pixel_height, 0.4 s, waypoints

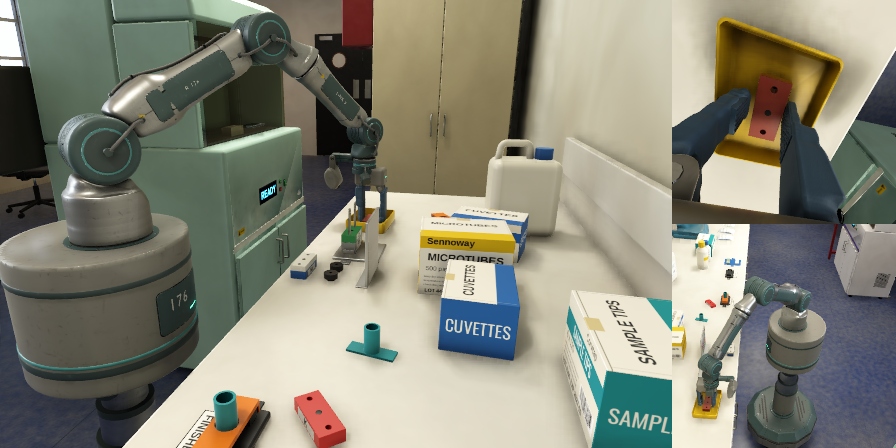R 79 381 1277, 0 100 1, -95 0 31, 42. Camera 399, 0 30 95, 100 1 0

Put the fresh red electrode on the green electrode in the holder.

R363172152503529496503
